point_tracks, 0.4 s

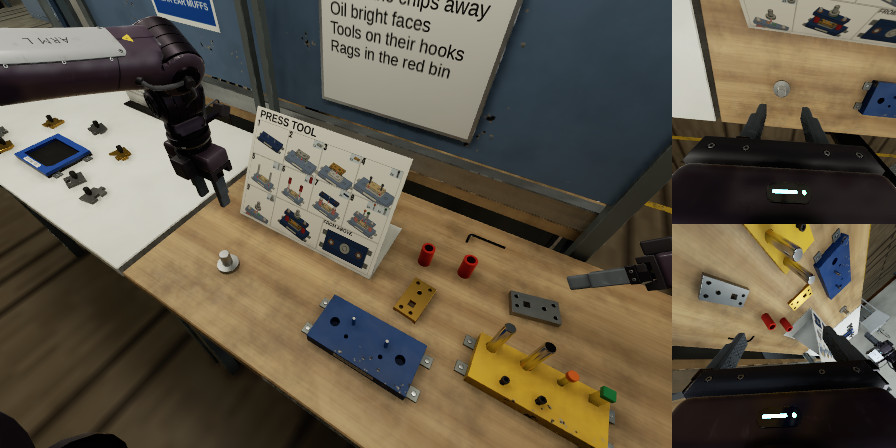R 421 92 527, -59 28 75, -79 -3 -61, 110. L -251 -59 650, 0 66 75, 86 38 -33, 49. Base. Camera 670, 0 -66 -75
0: (693.3, 265.1, 0.436)
1: (600.1, 275.7, 0.567)
2: (575.9, 281.4, 0.487)
10: (192.6, 144.1, 0.560)
11: (224.9, 199.9, 0.638)
12: (200.1, 188.1, 0.661)
base: (0.000, 0.000, 0.000)

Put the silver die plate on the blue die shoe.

0: (625.9, 253.8, 0.486)
1: (555.5, 266.5, 0.616)
2: (536.9, 293.6, 0.530)
10: (192.1, 144.0, 0.560)
11: (224.6, 199.8, 0.638)
12: (199.8, 188.1, 0.661)
